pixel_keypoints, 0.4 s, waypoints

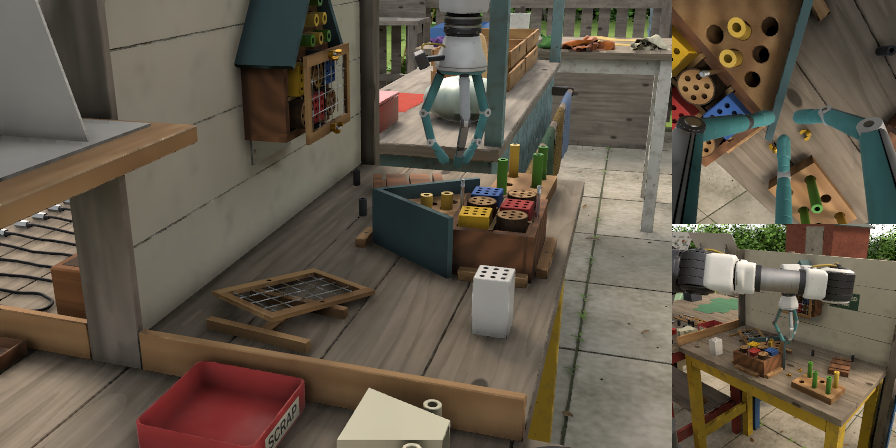R 201 -109 1282, 0 94 34, -3 -34 94, 23, tips 0 -18 199, 16 9 199, -16 9 199. Base. Camera 1310, -2 -94 -34

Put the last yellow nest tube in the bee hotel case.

R662271611655372611661364605t500499500i500500500m500500500 B500500500
